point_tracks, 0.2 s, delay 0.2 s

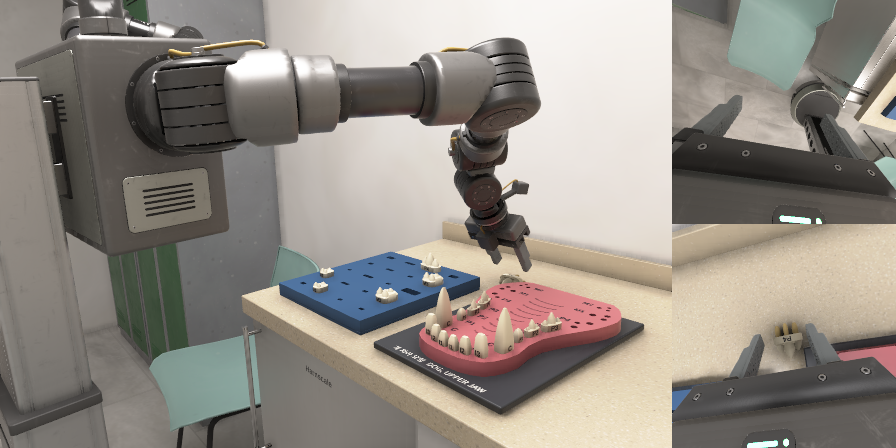R 359 76 1089, 47 71 52, 62 15 -77, 59. L -353 -180 1413, 5 97 23, 65 14 -75, 110. Base. Camera 400, -5 -97 -23
0: (491.4, 218.1, 1.027)
1: (493.5, 255.9, 1.120)
2: (527.2, 264.0, 1.059)
10: (197.6, 109.6, 1.385)
11: (214.2, 156.8, 1.364)
12: (191.7, 154.5, 1.462)
base: (0.000, 0.000, 0.000)

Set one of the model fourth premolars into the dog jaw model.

0: (490.6, 223.1, 1.026)
1: (494.8, 257.7, 1.122)
2: (528.5, 265.8, 1.062)
10: (197.6, 109.6, 1.385)
11: (214.2, 156.8, 1.364)
12: (191.7, 154.5, 1.461)
